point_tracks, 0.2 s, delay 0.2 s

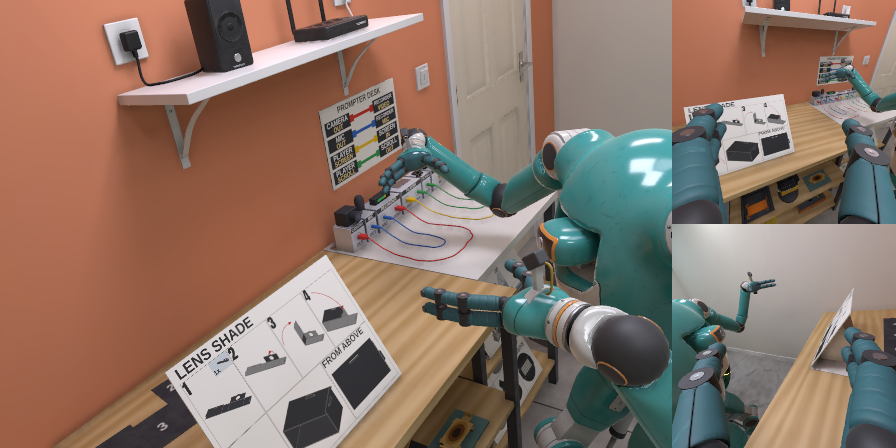R 182 -108 1352, -13 49 -87, -93 24 27, 126, tips 0 -75 146, 12 74 147, -12 74 147. L 191 82 799, -49 -21 85, 86 -28 43, 126, tips 0 75 145, 12 -74 147, -12 -74 147. Base. Camera 808, -17 -90 -40
0: (413.1, 157.0, 1.456)
1: (443.3, 168.6, 1.333)
2: (382.8, 184.7, 1.372)
3: (0.000, -0.075, 0.146)
4: (0.012, 0.074, 0.147)
5: (-0.012, 0.074, 0.147)
10: (542.2, 312.0, 0.697)
11: (512.0, 266.0, 0.830)
12: (431.8, 300.6, 0.768)
13: (0.000, 0.075, 0.145)
14: (0.012, -0.074, 0.147)
15: (-0.012, -0.074, 0.147)
base: (0.000, 0.000, 0.000)

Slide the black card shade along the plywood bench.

0: (412.8, 156.9, 1.455)
1: (443.1, 168.5, 1.332)
2: (382.5, 184.6, 1.371)
10: (541.8, 312.4, 0.696)
11: (511.7, 266.2, 0.829)
12: (431.4, 300.8, 0.767)
base: (0.046, 0.064, 0.052)
